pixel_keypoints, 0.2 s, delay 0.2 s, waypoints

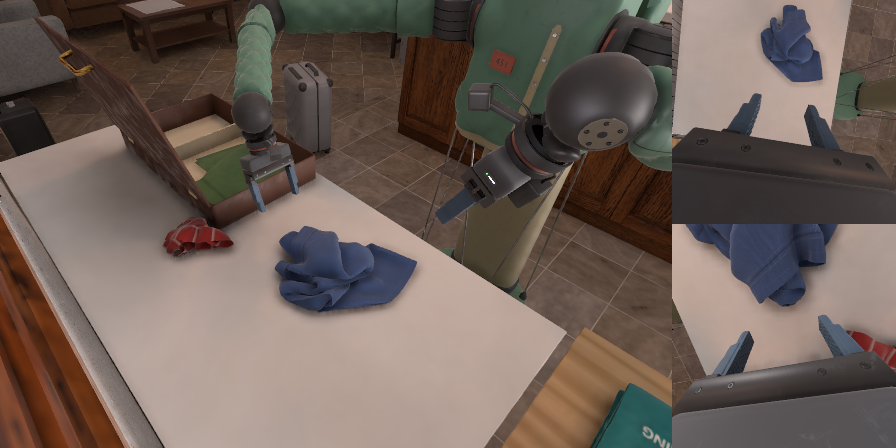R -139 -63 982, 20 86 47, -73 45 -51, 90. L 172 -27 556, -35 41 84, 76 -39 51, 61. Base. Camera 736, 1 -74 -67

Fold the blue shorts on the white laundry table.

R430390516464448490430470521 L688395500641452500606486501 B500499500
